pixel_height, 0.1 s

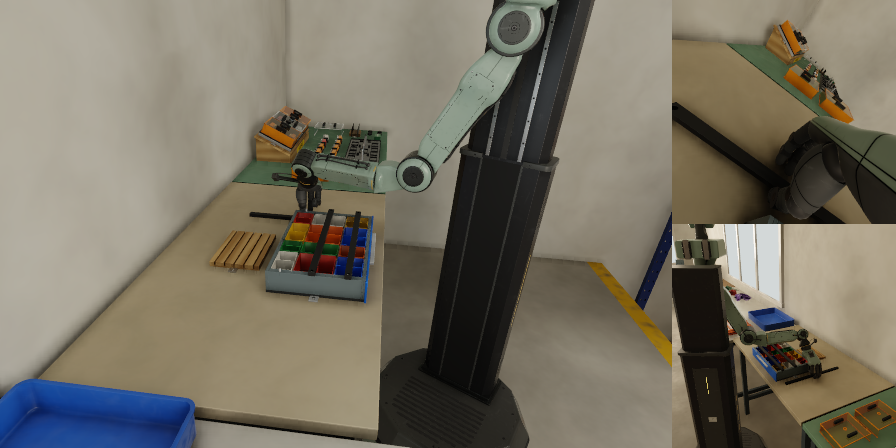R -83 634 1383, -1 100 0, 12 0 99, 32, tips 19 29 149, 31 83 151, 8 76 150, -13 48 80. Base. Camera 653, 2 43 90, 100 -4 0

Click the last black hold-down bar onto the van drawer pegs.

R304215015499500499490t500505500i500492499m500495500r500500499
